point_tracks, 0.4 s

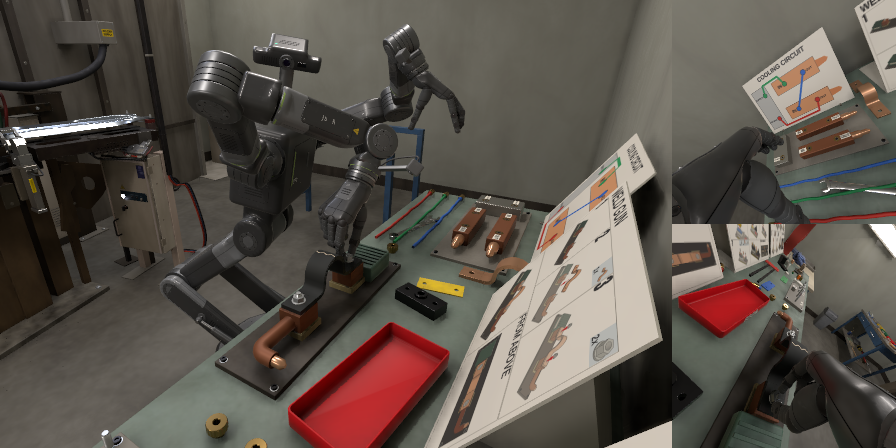R 21 56 755, -1 91 41, -63 31 -71, 5, tips 15 32 124, 16 59 125, 6 44 68, -10 40 60, -21 41 54. L 257 -253 1003, -1 91 40, -96 -12 25, 96, tips 15 12 123, 21 -106 124, 4 -106 125, -13 -107 122, -28 -104 102. Base. Camera 437, 1 -92 -40
0: (347.2, 193.8, 0.707)
1: (349.5, 249.4, 0.764)
2: (341.8, 253.9, 0.747)
3: (0.015, 0.032, 0.124)
4: (0.016, 0.059, 0.125)
5: (0.006, 0.044, 0.068)
6: (-0.010, 0.040, 0.060)
7: (-0.021, 0.041, 0.054)
10: (439.1, 76.6, 0.954)
11: (411.1, 124.6, 1.017)
12: (456.8, 127.2, 0.988)
13: (0.015, 0.012, 0.123)
14: (0.021, -0.106, 0.124)
15: (0.004, -0.106, 0.125)
16: (-0.013, -0.107, 0.122)
17: (-0.028, -0.104, 0.102)
base: (0.000, 0.000, 0.000)

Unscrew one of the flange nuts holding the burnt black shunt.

0: (346.9, 194.1, 0.707)
1: (344.4, 249.6, 0.764)
2: (347.1, 254.3, 0.746)
3: (0.016, 0.042, 0.121)
4: (0.018, 0.050, 0.122)
5: (0.006, 0.044, 0.063)
6: (-0.010, 0.041, 0.057)
7: (-0.021, 0.042, 0.051)
10: (438.9, 76.6, 0.954)
11: (410.9, 124.6, 1.017)
12: (456.6, 127.2, 0.988)
